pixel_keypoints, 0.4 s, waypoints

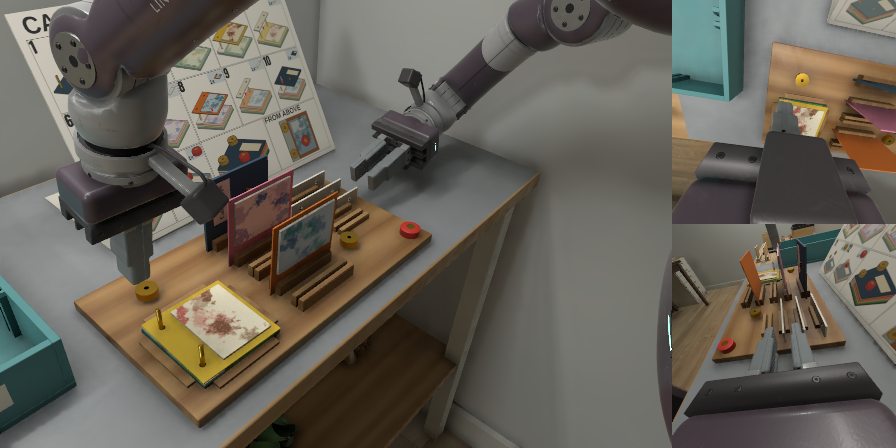R 45 -74 790, -65 61 -46, -76 -44 49, 22. L -197 40 521, -18 74 65, 66 -40 64, 0. Base. Camera 450, 7 -81 -59

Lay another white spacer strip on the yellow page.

R571376496534450496512432496 L289411500 B500500500
